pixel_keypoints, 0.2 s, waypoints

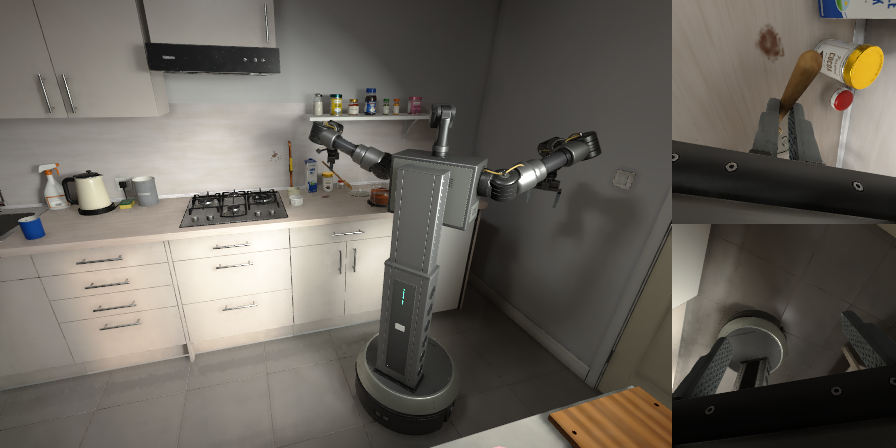R 1044 -109 1642, -1 92 40, 81 24 -53, 110. L -30 -360 2063, -5 67 74, 9 -73 67, 11. Base. Camera 1618, 1 -92 -40

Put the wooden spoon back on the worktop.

R709433500 L491398483490420482490421489 B500500500
